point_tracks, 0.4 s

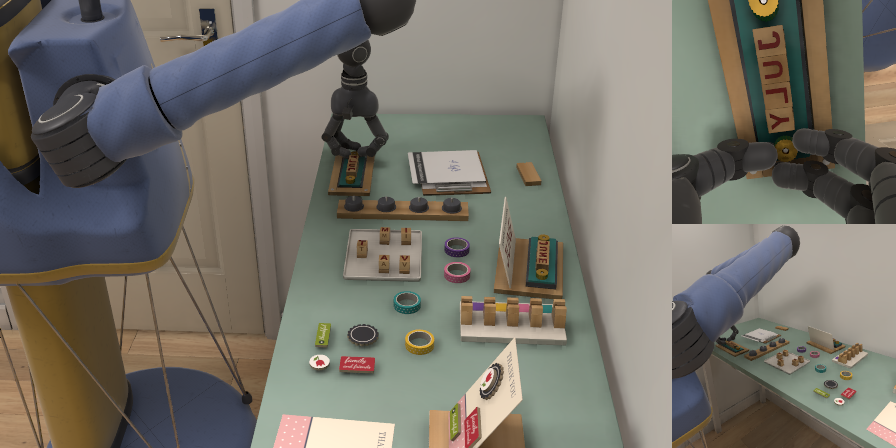R 47 -166 2068, 3 85 53, -96 -13 26, 4, tips 0 -18 158, 15 17 161, -15 1 155. Base. Camera 985, -4 -85 -53
0: (353.8, 107.4, 2.004)
1: (359.4, 154.1, 2.065)
2: (349.8, 153.0, 2.071)
3: (0.000, -0.018, 0.158)
4: (0.015, 0.017, 0.161)
5: (-0.015, 0.001, 0.155)
base: (0.000, 0.000, 0.000)

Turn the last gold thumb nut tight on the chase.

0: (354.2, 107.7, 2.004)
1: (358.4, 155.1, 2.062)
2: (352.1, 152.6, 2.074)
3: (0.000, -0.004, 0.150)
4: (0.015, 0.001, 0.152)
5: (-0.015, -0.002, 0.154)
